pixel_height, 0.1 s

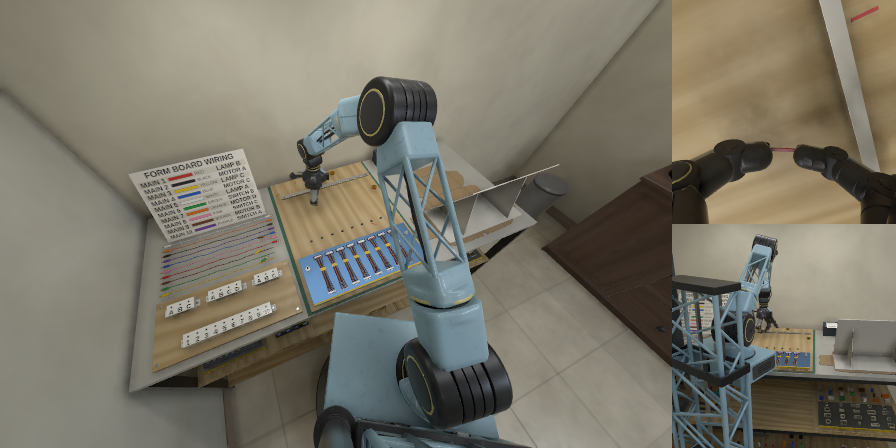R -94 783 729, -1 100 1, 4 -1 100, 18, tips 0 -23 158, 30 115 165, 0 19 160, -30 119 162. Base. Head 7 54. Camera 827, 0 81 59, 100 0 0

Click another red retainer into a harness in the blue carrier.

R319204051500522500497t500501500i500500500m500499500r500501499 B500500500
